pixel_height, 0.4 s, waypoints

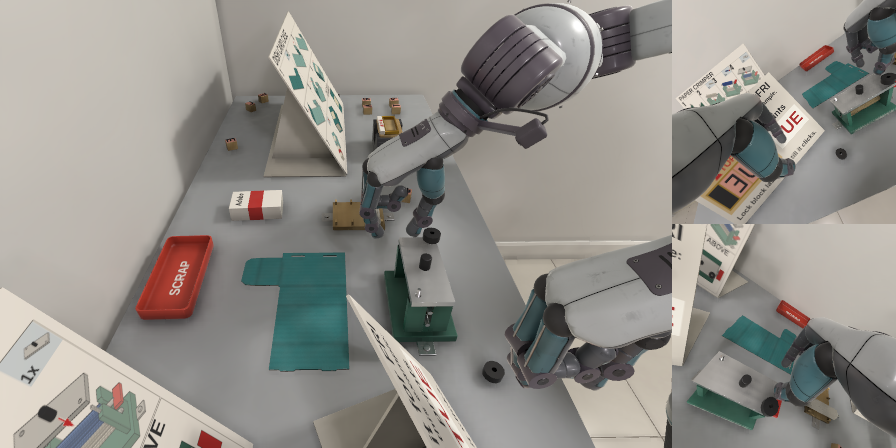R 87 367 449, 1 100 0, -100 1 0, 17, tips 20 32 153, 23 85 155, 8 55 93. L 199 321 188, 0 100 0, 100 0 0, 19, tips 21 -31 153, 23 -86 155, 9 -55 93. Camera 482, 0 63 78, 100 1 0

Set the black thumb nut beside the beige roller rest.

R408236115500521501501t502499500i500500500m500500500 L561370161t500500500i500500500m500501500
